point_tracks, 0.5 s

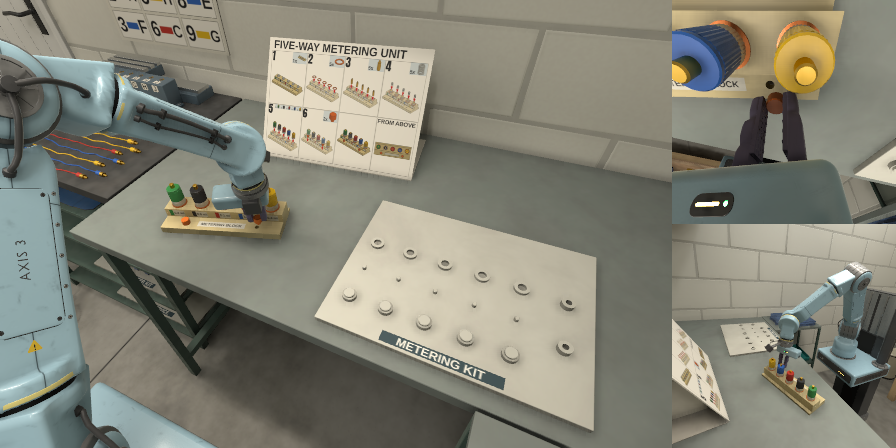R -160 -19 801, 4 57 82, 99 -10 2, 16. Base. Camera 599, -5 -71 -70
0: (246.6, 175.9, 0.703)
1: (251.0, 215.0, 0.801)
2: (268.2, 213.4, 0.801)
base: (0.000, 0.000, 0.000)

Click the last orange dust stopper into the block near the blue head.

0: (244.3, 178.1, 0.712)
1: (250.4, 216.3, 0.810)
2: (264.2, 215.0, 0.811)
